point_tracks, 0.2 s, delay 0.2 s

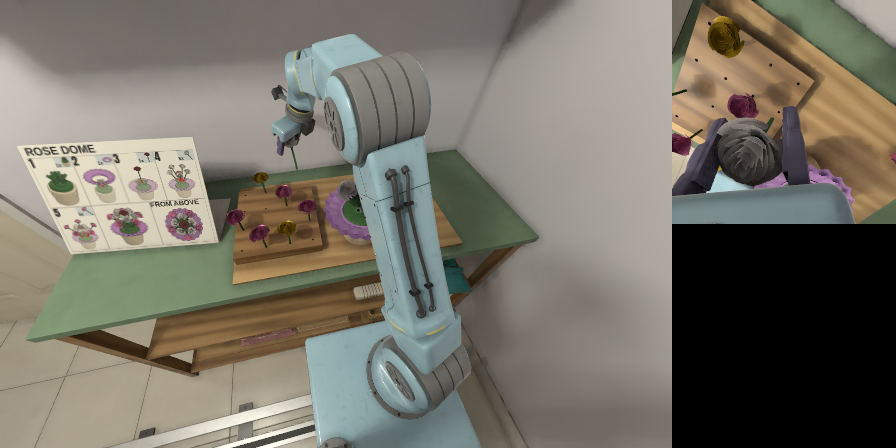R -119 -235 666, -29 45 84, 56 -63 53, 50. Camera 1369, 0 -64 -77
0: (299.9, 102.8, 0.564)
1: (284.7, 146.0, 0.647)
2: (301.0, 134.9, 0.684)

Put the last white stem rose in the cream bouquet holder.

0: (332.3, 87.6, 0.498)
1: (320.4, 142.3, 0.580)
2: (335.5, 131.9, 0.611)
